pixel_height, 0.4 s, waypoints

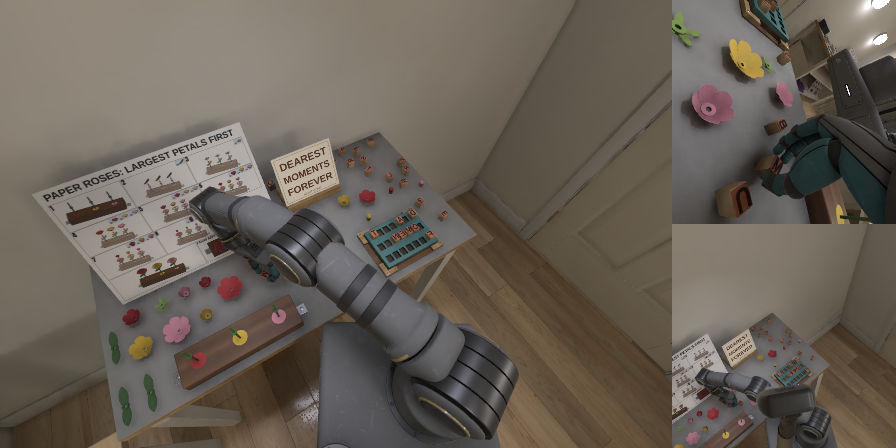R -175 708 312, -9 98 -19, 91 0 -41, 23, tips 13 22 105, 20 58 105, 6 57 106. Base. Head 1 57. Camera 738, 0 84 54, 100 0 0

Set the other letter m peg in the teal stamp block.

R264273025500500500493t500502500i500493500m500498500 E500499
